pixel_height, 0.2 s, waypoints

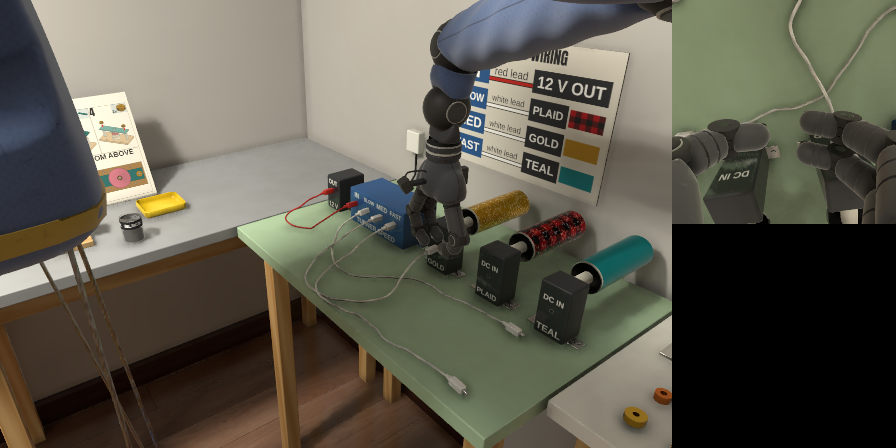R 176 483 859, 1 100 1, -35 -1 94, 24, tips 0 -24 158, 15 22 160, -15 22 160. Base. Camera 586, -1 45 89, 100 2 0

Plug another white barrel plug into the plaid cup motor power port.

R454257107499538501499t500500501i500500500m500500500
